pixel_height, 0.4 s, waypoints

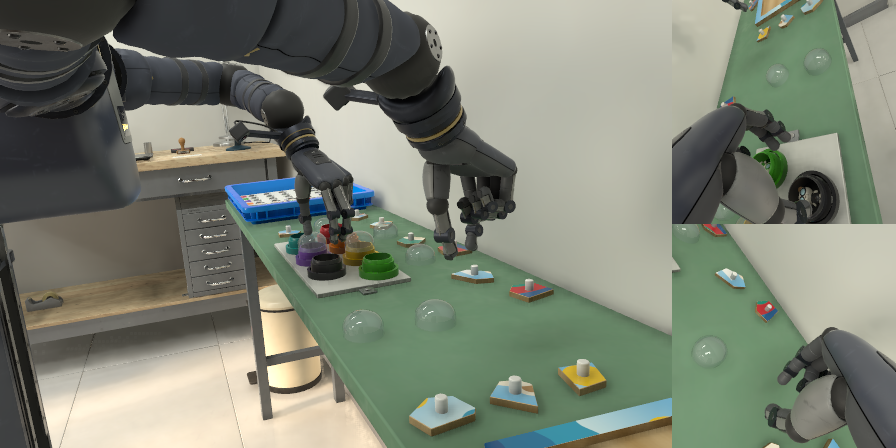R 124 164 582, 0 100 0, 74 0 67, 12, tips 15 28 124, 15 66 125, 7 44 74, -10 41 66, -21 39 60. L -38 210 880, 0 100 0, -64 -1 77, 64, tips 15 -7 124, 24 -86 126, 6 -86 125, -10 -40 66, -22 -39 60. Base. Camera 301, -2 22 97, 100 8 0

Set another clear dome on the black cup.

R460241137500500500501t500500500i500500500m500500500r500500500l500500500 L344252091500500500501t500500500i500500500m500500500r500500500l500500499 B500500500
